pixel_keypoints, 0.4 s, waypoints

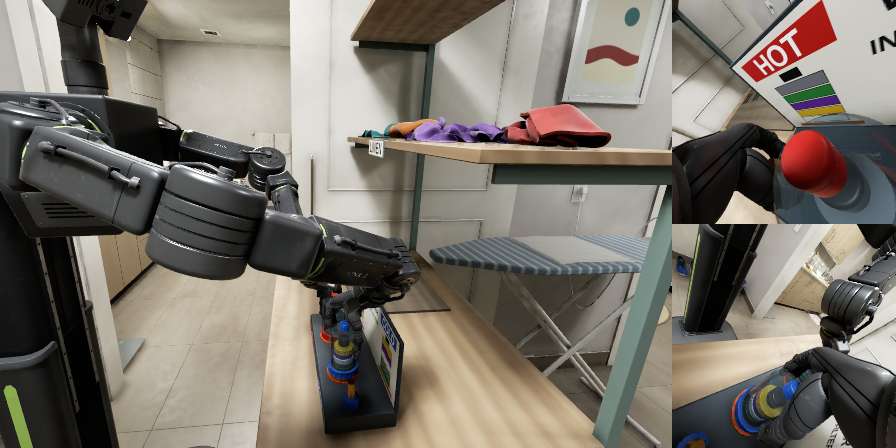R 16 215 619, -2 96 27, -61 -22 76, 60, tips 12 3 105, 20 76 106, 5 75 105, -8 34 55, -18 33 50. L -16 223 825, -2 96 27, -54 22 -81, 33, tips 13 -16 105, 20 -62 105, 6 -61 105, -8 -34 55, -18 -33 50. Base. Camera 493, 2 -96 -27

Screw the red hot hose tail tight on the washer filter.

R509580499514679508502653492t501515500i499493500m500491499r500500498l500500498 L494564500489632516496626485t501483496i499510498m499511497r500500498l500500498 B500500500
